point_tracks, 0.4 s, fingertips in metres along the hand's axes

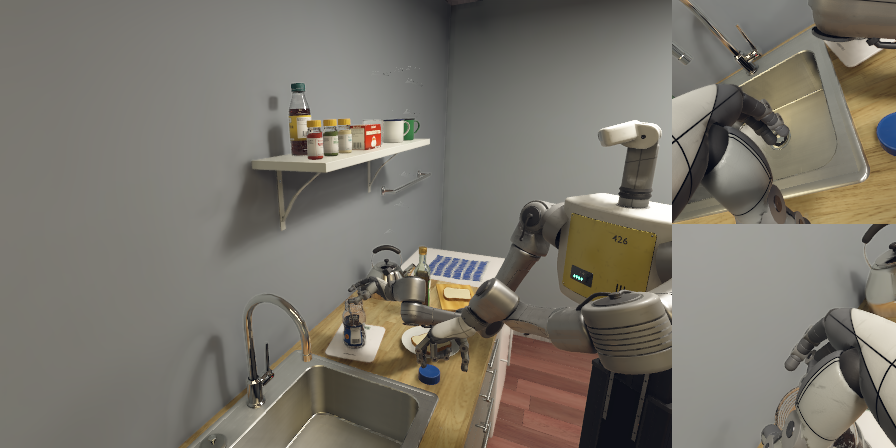R 49 240 1295, -89 41 18, 7 -27 96, 40, tips 13 12 129, 16 90 130, 6 47 80, -11 44 71. L 282 364 1001, 3 96 27, 97 3 -23, 85, tips 10 0 134, 26 -102 135, 7 -101 135, -11 -43 71. Camera 1697, -4 -96 -27
0: (381.9, 280.3, 1.274)
1: (349.2, 298.0, 1.266)
2: (349.8, 290.0, 1.324)
3 thumb: (0.013, 0.012, 0.129)
4 index: (0.016, 0.090, 0.130)
5 middle: (0.006, 0.047, 0.080)
6 ring: (-0.011, 0.044, 0.071)
10: (444.8, 321.1, 0.968)
11: (463.8, 364.1, 0.989)
12: (422.2, 359.6, 1.013)
13 thumb: (0.010, 0.000, 0.134)
14 index: (0.026, -0.102, 0.135)
15 middle: (0.007, -0.101, 0.135)
16 ring: (-0.011, -0.043, 0.071)

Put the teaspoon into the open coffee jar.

0: (382.2, 278.0, 1.271)
1: (349.4, 295.8, 1.264)
2: (350.0, 287.8, 1.322)
4 index: (0.016, 0.090, 0.131)
10: (444.9, 321.0, 0.969)
11: (463.9, 364.1, 0.990)
12: (422.3, 359.5, 1.013)
13 thumb: (0.010, -0.001, 0.134)
14 index: (0.026, -0.101, 0.135)
15 middle: (0.007, -0.102, 0.135)
16 ring: (-0.011, -0.044, 0.070)
